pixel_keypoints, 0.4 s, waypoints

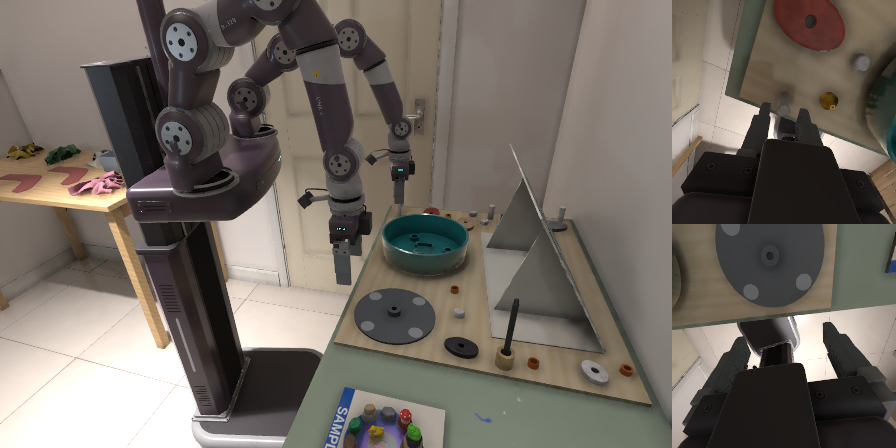R 28 81 767, 6 88 47, -25 47 -85, 94. L 198 -86 1185, 6 88 47, -7 47 -88, 34. Base. Camera 1367, -6 -88 -47

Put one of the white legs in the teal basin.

R510479500 L563419514562478514561467513
